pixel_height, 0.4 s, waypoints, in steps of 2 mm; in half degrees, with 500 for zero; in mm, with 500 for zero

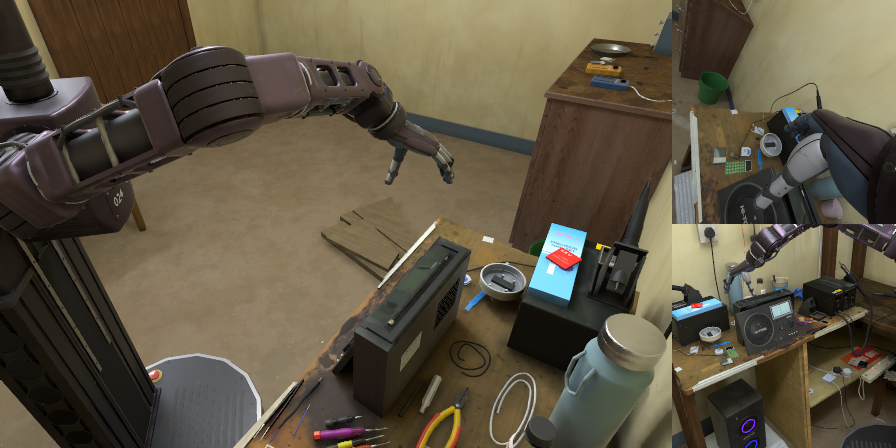R 131 394 656, 6 100 0, 100 -6 7, 81, tips 12 -11 103, 18 89 104, 4 89 105, -11 90 102, -24 88 85. Camera 1422, -2 60 80, 100 4 0

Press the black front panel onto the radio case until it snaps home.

R462207494501504497500t500500501i500500500m500499499r500500500l500500500
